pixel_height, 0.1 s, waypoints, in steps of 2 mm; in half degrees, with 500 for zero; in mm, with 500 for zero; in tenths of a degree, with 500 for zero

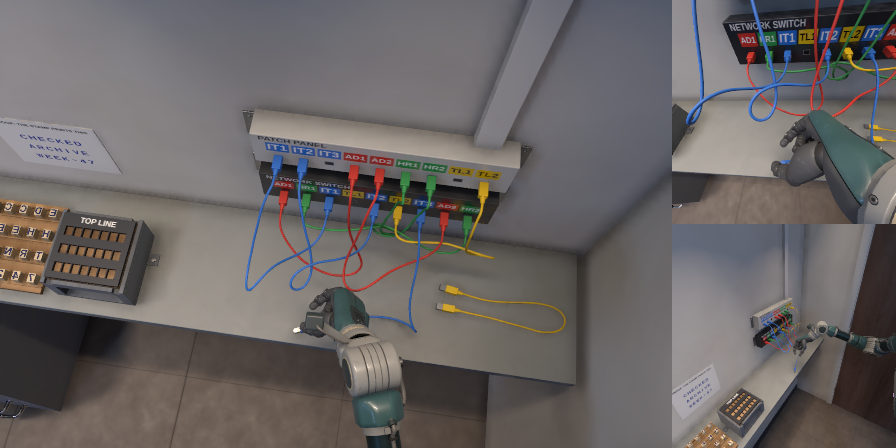R -41 1083 275, -61 79 8, 36 18 91, 14, tips 15 26 125, 15 67 125, 6 43 74, -10 40 66, -21 39 59. Base. Camera 2076, 0 93 38, 100 0 0

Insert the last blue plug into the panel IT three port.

R317314490506473501499t500500500i500500500m500500499r500500500l501500500 B500499500
